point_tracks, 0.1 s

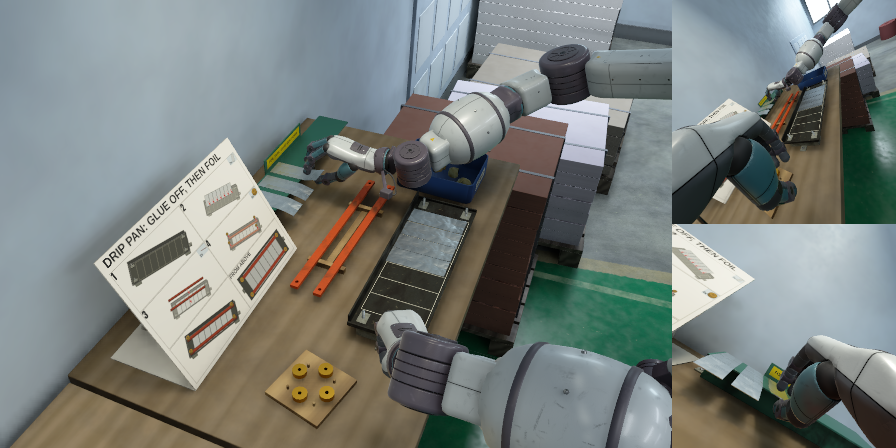R -51 -127 1547, -65 37 67, -65 -72 -23, 16, tips 22 40 153, 30 75 155, 6 77 155. L 100 228 977, -3 65 76, 20 75 -64, 34, tips 21 -31 153, 30 -85 155, 6 -85 154. Base. Camera 962, 0 -77 -64
0: (346.5, 149.9, 1.466)
1: (319.3, 177.0, 1.551)
2: (309.7, 166.2, 1.542)
3: (0.022, 0.040, 0.153)
4: (0.030, 0.075, 0.155)
5: (0.006, 0.077, 0.155)
10: (407.8, 329.2, 0.887)
11: (403.4, 385.3, 0.960)
12: (394.4, 354.3, 0.995)
13: (0.021, -0.031, 0.153)
14: (0.030, -0.085, 0.155)
15: (0.006, -0.085, 0.154)
base: (0.000, 0.000, 0.000)

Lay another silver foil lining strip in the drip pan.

0: (347.4, 148.4, 1.463)
1: (318.8, 174.3, 1.546)
2: (311.7, 166.3, 1.540)
3: (0.022, 0.045, 0.153)
4: (0.030, 0.069, 0.155)
5: (0.006, 0.072, 0.155)
10: (407.6, 329.3, 0.887)
11: (403.3, 385.5, 0.960)
12: (394.2, 354.4, 0.995)
13: (0.022, -0.031, 0.153)
